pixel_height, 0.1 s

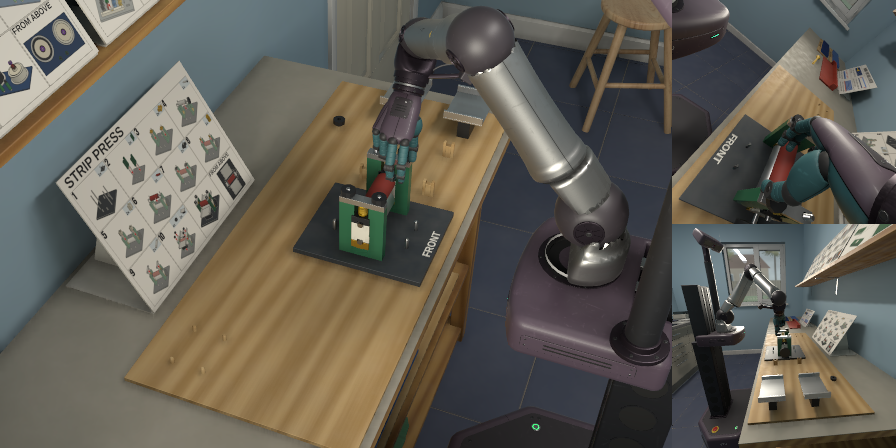R 124 1064 1380, 0 100 1, -39 1 -92, 53, tips 22 12 125, 24 80 125, 7 81 126, -10 40 66, -22 39 60. Base. Camera 1237, 0 66 75, 100 0 0

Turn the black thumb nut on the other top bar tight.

R393163173500499500493t491507499i500501500m500501500r500500500l500500500 B500500500
